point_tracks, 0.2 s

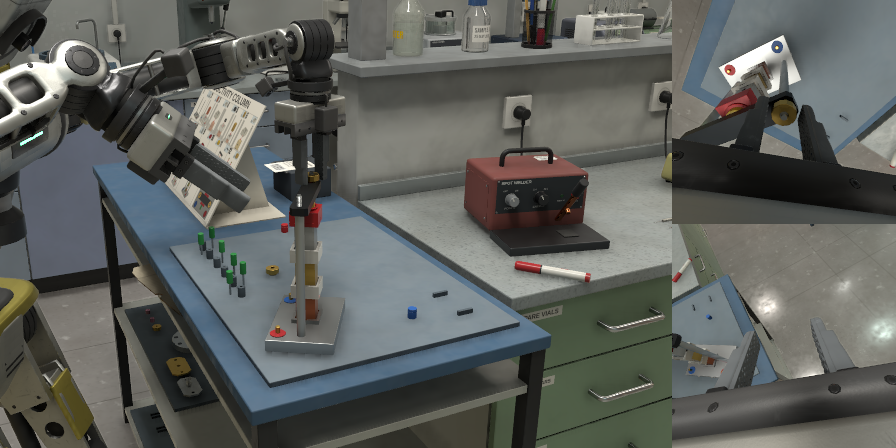R -111 -37 866, 78 55 29, 11 34 -93, 55. L -39 -79 1236, 0 94 34, 69 -25 68, 32. Base. Camera 607, 0 -94 -34
0: (144.2, 126.2, 0.831)
1: (236.2, 180.0, 0.901)
2: (235.3, 200.0, 0.831)
10: (309.5, 98.4, 1.195)
11: (321.9, 170.0, 1.254)
12: (298.3, 176.6, 1.218)
base: (0.000, 0.000, 0.000)

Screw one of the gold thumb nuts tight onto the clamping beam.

0: (144.1, 126.4, 0.831)
1: (236.1, 180.2, 0.901)
2: (235.2, 200.2, 0.831)
10: (309.5, 98.3, 1.195)
11: (321.7, 169.1, 1.258)
12: (298.4, 177.3, 1.214)
